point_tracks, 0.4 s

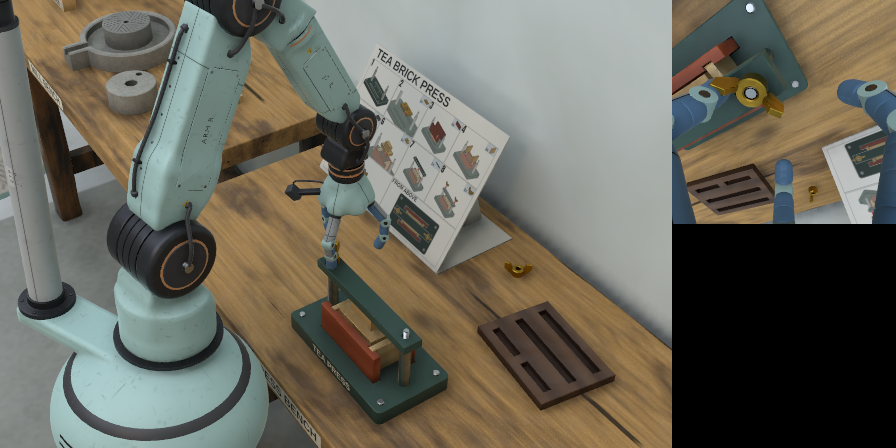R 19 33 1690, 1 78 63, 46 -56 69, 94, tips 0 -56 146, 47 28 147, -48 27 146. Base. Camera 2060, -1 -77 -63
0: (345.5, 187.0, 1.614)
1: (330.4, 261.0, 1.651)
2: (360.1, 223.4, 1.729)
3: (0.000, -0.056, 0.146)
4: (0.047, 0.028, 0.147)
5: (-0.048, 0.027, 0.146)
base: (0.000, 0.000, 0.000)

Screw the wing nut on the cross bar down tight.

0: (343.4, 186.8, 1.614)
1: (323.3, 259.3, 1.654)
2: (362.9, 225.2, 1.725)
3: (0.000, -0.057, 0.146)
4: (0.047, 0.027, 0.147)
